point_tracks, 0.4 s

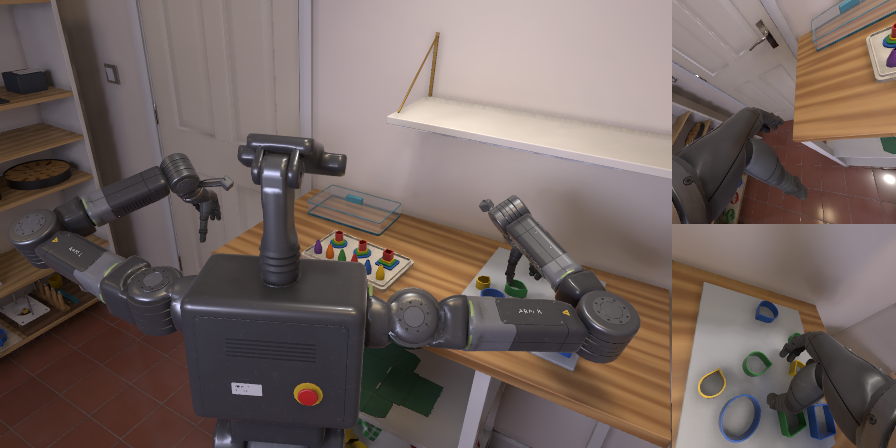R 466 129 1177, -4 87 49, 93 -15 33, 61, tips 15 9 124, 23 84 126, 6 85 125, -10 40 66, -21 40 59. L -334 7 1251, -2 87 49, -8 48 -87, 96, tips 15 12 123, 21 -106 124, 4 -106 125, -13 -107 122, -28 -104 102. Base. Camera 758, 2 -87 -49
0: (533.7, 233.5, 1.119)
1: (509.0, 278.0, 1.164)
2: (535.0, 272.1, 1.191)
3: (0.015, 0.009, 0.124)
4: (0.023, 0.084, 0.126)
5: (0.006, 0.085, 0.125)
6: (-0.010, 0.040, 0.066)
7: (-0.021, 0.040, 0.059)
10: (203.8, 184.2, 1.192)
11: (201.8, 236.8, 1.200)
12: (215.3, 215.4, 1.301)
13: (0.015, 0.012, 0.123)
14: (0.021, -0.106, 0.124)
15: (0.004, -0.106, 0.125)
16: (-0.013, -0.107, 0.122)
17: (-0.028, -0.104, 0.102)
base: (0.000, 0.000, 0.000)

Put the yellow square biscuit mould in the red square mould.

0: (571.3, 249.4, 1.093)
1: (545.7, 295.0, 1.136)
2: (570.2, 287.2, 1.166)
3: (0.015, 0.008, 0.124)
6: (-0.010, 0.040, 0.065)
10: (203.9, 184.2, 1.192)
11: (201.8, 236.8, 1.200)
12: (215.4, 215.3, 1.301)
